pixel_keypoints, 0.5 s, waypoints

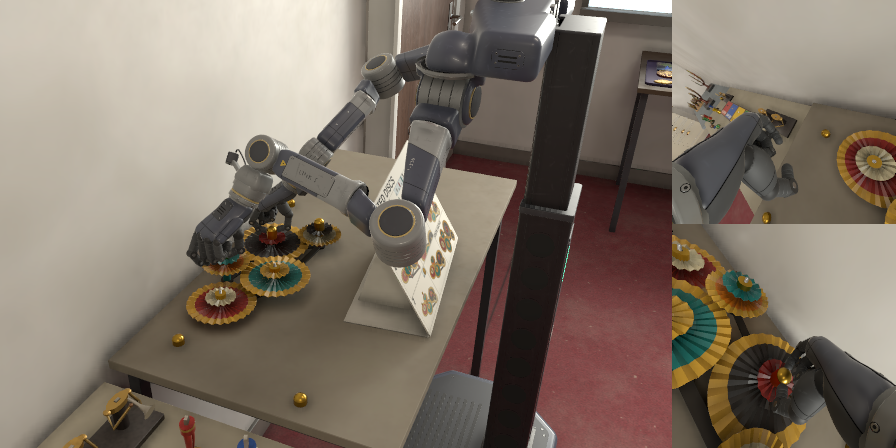R -162 22 1720, 0 86 50, -100 1 0, 11, tips 16 29 106, 18 65 107, 7 45 63, -10 42 57, -22 42 52. L -228 76 1320, 1 86 50, 83 -28 48, 19, tips 16 -23 107, 17 -71 108, 6 -43 74, -10 -40 66, -21 -39 59. Base. Camera 1735, 0 -86 -50

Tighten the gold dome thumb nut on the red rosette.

R433450499438514495434510503t502507498i501495498m500500500r499501499l500500499 L377477500393552501372562499t500500500i500499500m500499499r500500500l501500499 B500500500
